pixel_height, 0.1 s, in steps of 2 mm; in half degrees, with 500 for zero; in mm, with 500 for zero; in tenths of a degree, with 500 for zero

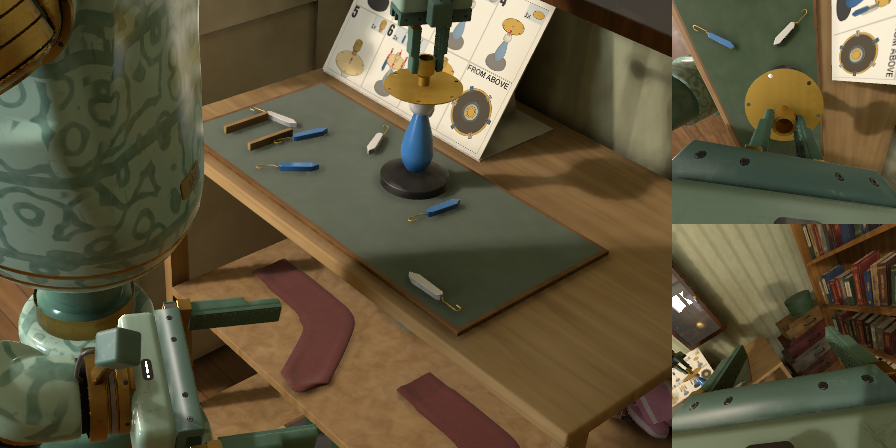R -18 572 635, 95 7 29, 27 25 -93, 110. L 166 708 1487, 0 100 0, 96 0 27, 29. Base. Camera 1656, 2 56 83, 100 -4 0

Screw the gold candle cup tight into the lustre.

R281371542 L425063473499559499472 B500500500
